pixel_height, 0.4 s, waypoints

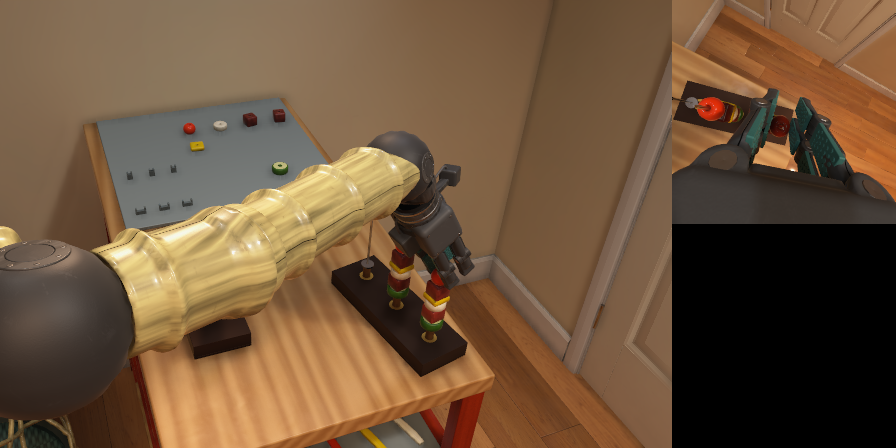R 194 631 782, 43 86 28, 55 0 -84, 25. Base. Camera 803, 3 59 81, 100 -5 0

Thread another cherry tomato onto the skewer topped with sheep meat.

R447262172500500500526 B500500500
